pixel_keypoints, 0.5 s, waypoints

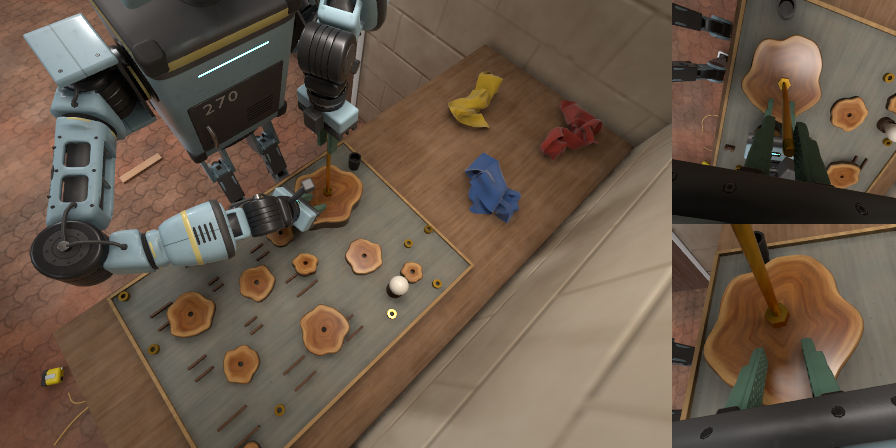R -54 -55 819, 44 -19 88, 76 61 -25, 36. L -18 -169 658, -3 41 91, 71 65 -27, 20. Base. Camera 794, 4 -41 -91

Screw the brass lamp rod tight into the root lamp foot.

R452479505468458506486479504 L490311499490384501491372497 B500500500
